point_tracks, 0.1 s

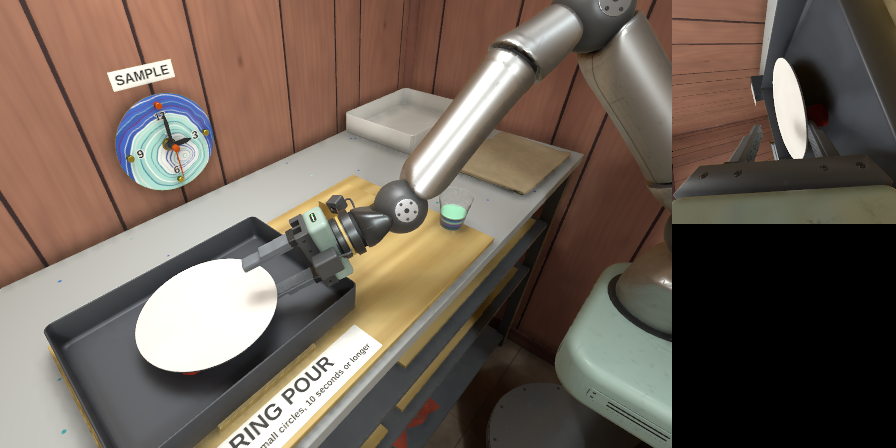R -105 79 555, -89 46 3, 37 67 64, 63. Camera 490, -2 -80 -61
0: (336.0, 238.9, 0.552)
1: (248.1, 259.6, 0.529)
2: (276.3, 293.0, 0.582)

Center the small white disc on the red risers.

0: (335.2, 239.3, 0.552)
1: (243.5, 257.2, 0.524)
2: (280.6, 298.0, 0.591)
